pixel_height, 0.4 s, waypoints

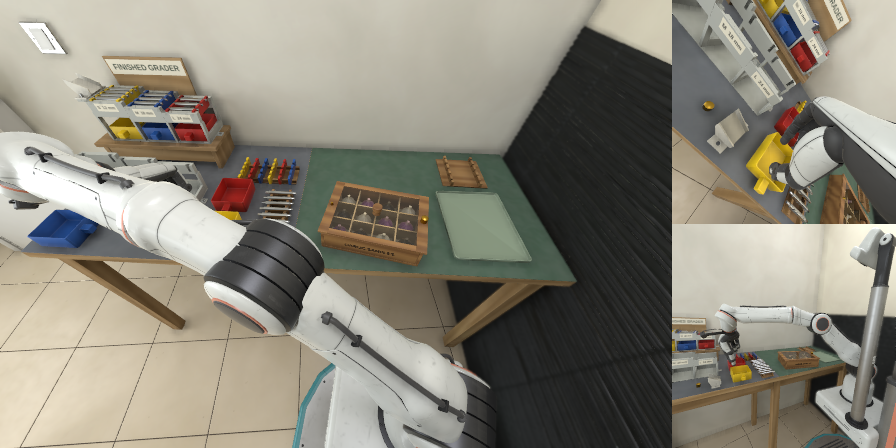R -413 489 429, 26 96 0, -9 3 100, 24, tips 21 35 177, 22 98 178, 9 62 105, -14 57 94, -30 55 85. Base. Camera 614, 0 77 64, 100 0 0

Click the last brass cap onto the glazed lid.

R177215125500500500499t500500500i500500500m500500500r500500500l500500500 B496521500
